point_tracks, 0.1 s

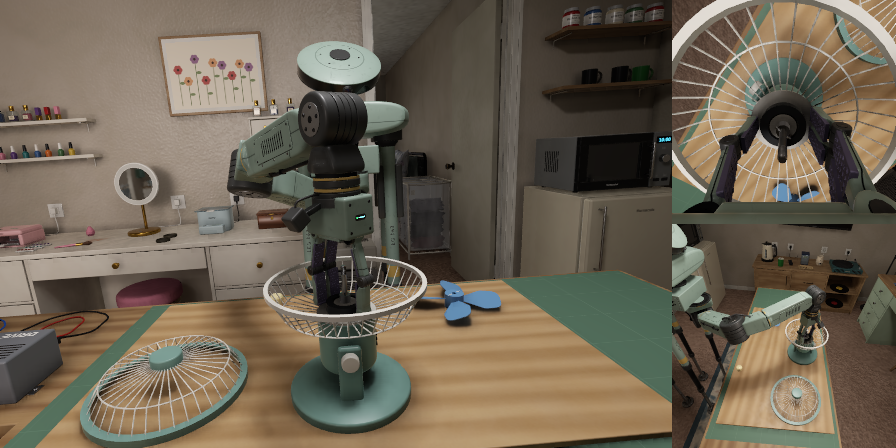R 11 104 517, 6 98 20, -66 -11 74, 64. Base. Camera 366, -6 -98 -21
0: (337.6, 213.5, 0.493)
1: (364.1, 303.9, 0.486)
2: (324.1, 288.6, 0.548)
base: (0.000, 0.000, 0.000)

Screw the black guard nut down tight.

0: (337.4, 214.3, 0.493)
1: (371.4, 299.1, 0.502)
2: (316.1, 294.0, 0.533)
